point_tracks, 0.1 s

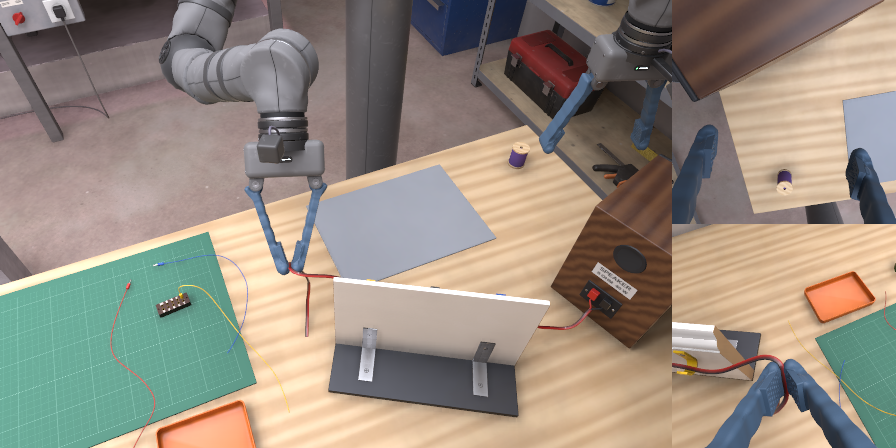R -61 53 686, 3 98 18, -99 5 -9, 0. L 384 -125 766, 2 64 77, -100 4 -1, 124. Camera 710, -2 -64 -77
0: (284.5, 172.8, 0.664)
1: (296.5, 262.4, 0.687)
2: (281.4, 263.2, 0.685)
10: (626.8, 69.4, 0.674)
11: (544.8, 141.1, 0.765)
12: (640.8, 137.5, 0.767)

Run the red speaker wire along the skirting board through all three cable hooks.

0: (289.4, 195.7, 0.697)
1: (300.7, 280.6, 0.719)
2: (286.3, 281.5, 0.717)
